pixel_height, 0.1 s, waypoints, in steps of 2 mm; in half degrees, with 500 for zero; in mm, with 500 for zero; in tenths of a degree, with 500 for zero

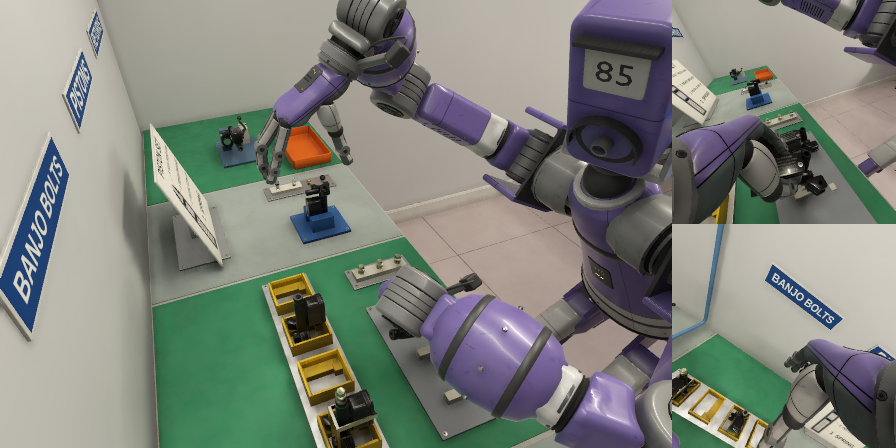R -52 309 561, 0 100 0, -93 0 -36, 96, tips 15 -12 123, 21 106 124, 4 106 125, -13 107 122. L 121 579 505, 35 93 12, 35 -1 -94, 27, tips 15 -25 124, 23 -65 125, 6 -69 125, -10 -40 59. Base. Camera 1491, -2 59 80, 100 4 0

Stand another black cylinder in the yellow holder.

R308165591 L403319459487500534487t503475492i499512496m500513495r500499498 B500500500
